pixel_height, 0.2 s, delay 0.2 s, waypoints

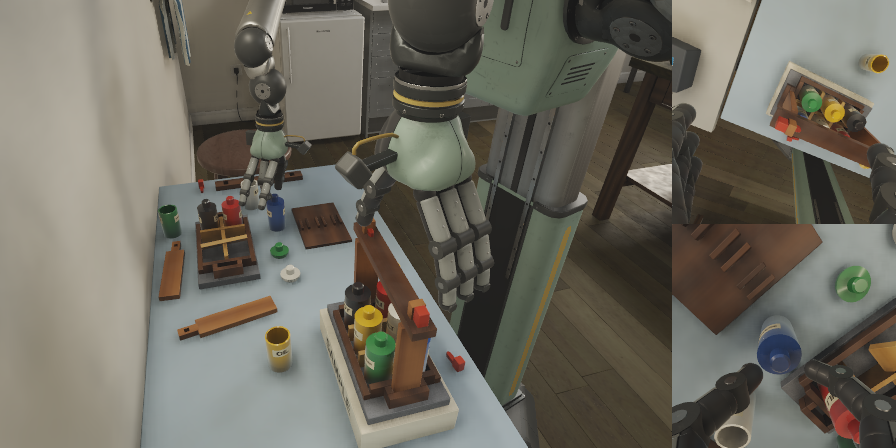R -144 546 932, -2 100 -7, -33 -7 -94, 32, tips 0 -26 145, 23 102 130, 0 24 147, -23 102 129. L 78 292 382, 0 100 -1, -58 0 81, 126, tips 0 76 145, 23 -74 147, 0 -74 147, -23 -74 147. Base. Camera 657, 0 57 82, 100 0 0

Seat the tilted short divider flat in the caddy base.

R259183140517439502517t500491500i500499500m500510500r500499500 L410245365500501500500 B500499500
